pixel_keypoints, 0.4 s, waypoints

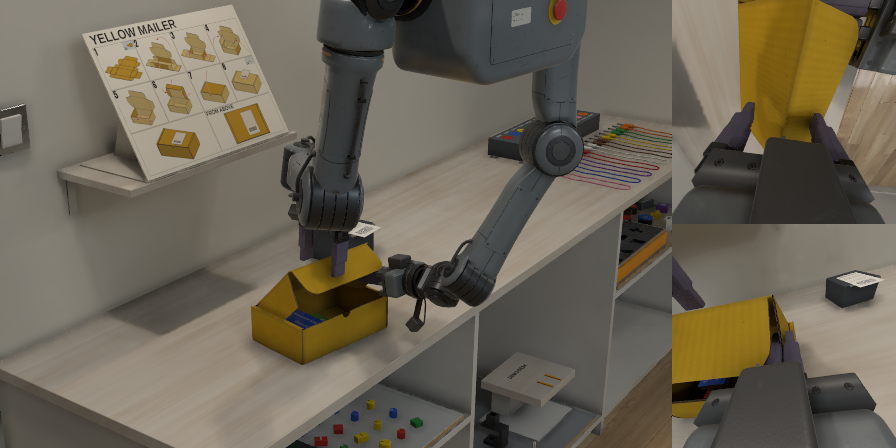R 63 101 2166, -70 -7 71, 70 -25 67, 6. L -27 73 2068, -5 91 40, 68 33 -66, 80. Base. Camera 969, -1 -94 -35

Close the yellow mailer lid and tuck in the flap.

R573582500526574500533571499 L492456497503553501470524497 B500500500
